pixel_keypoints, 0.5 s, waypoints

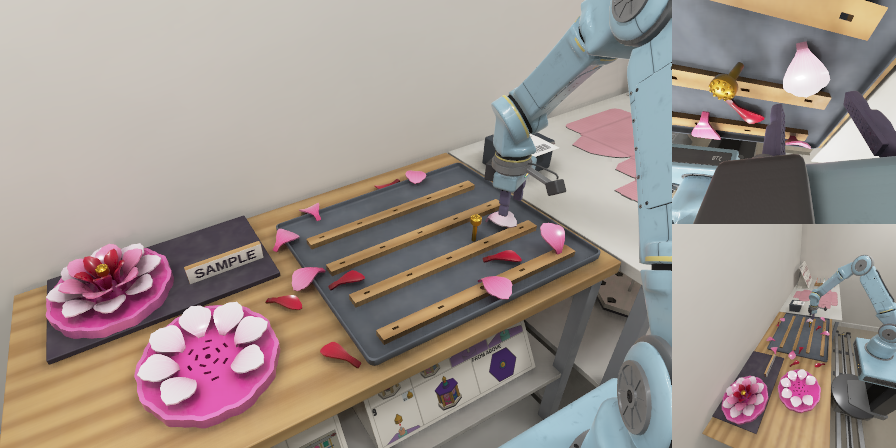R 331 -31 926, 7 82 56, 64 -47 61, 60. Base. Camera 615, -8 -81 -59

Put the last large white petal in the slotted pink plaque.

R672420524656513523673485522 B500500500
